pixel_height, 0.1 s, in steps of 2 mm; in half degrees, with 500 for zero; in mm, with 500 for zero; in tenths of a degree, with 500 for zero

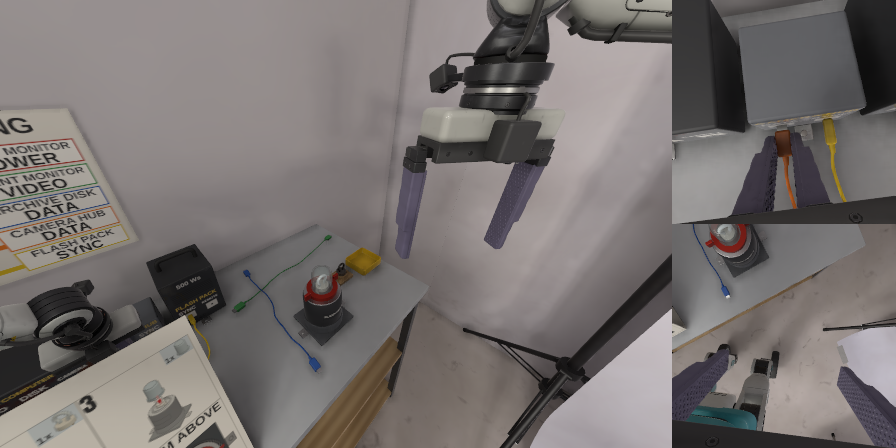R 159 181 256, 0 100 0, 99 0 16, 128. L -499 540 297, -25 93 25, 71 0 71, 17. Base. Camera 1391, 0 51 86, 100 0 0

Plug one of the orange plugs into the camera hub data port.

R449241605500500500500 L125351425502500501483 B500500500
